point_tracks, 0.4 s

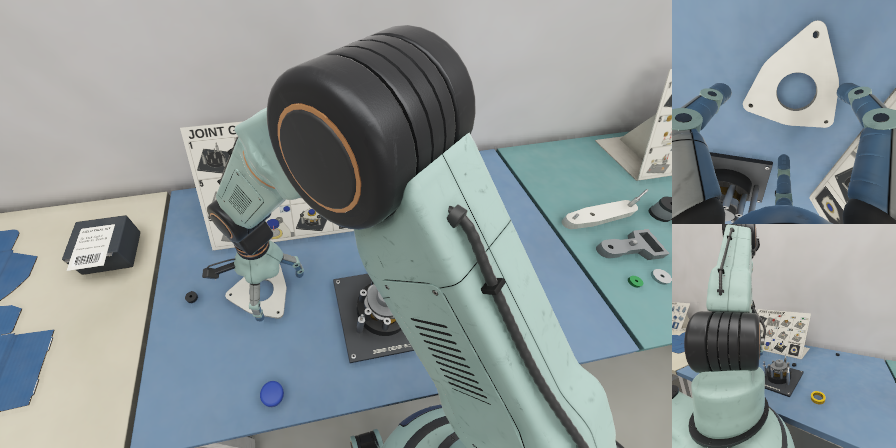R -149 133 709, 1 61 79, 11 -79 60, 127, tips 0 -71 146, 62 36 147, -62 35 147. Base. Camera 700, 0 -60 -80
0: (255.9, 254.5, 0.614)
1: (258.4, 315.7, 0.665)
2: (274.5, 255.0, 0.753)
3: (0.000, -0.071, 0.146)
4: (0.062, 0.036, 0.147)
5: (-0.062, 0.035, 0.147)
base: (0.000, 0.000, 0.000)

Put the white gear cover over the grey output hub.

0: (245.5, 256.8, 0.626)
1: (246.3, 316.1, 0.679)
2: (267.6, 256.7, 0.766)
4: (0.062, 0.036, 0.146)
5: (-0.062, 0.036, 0.147)
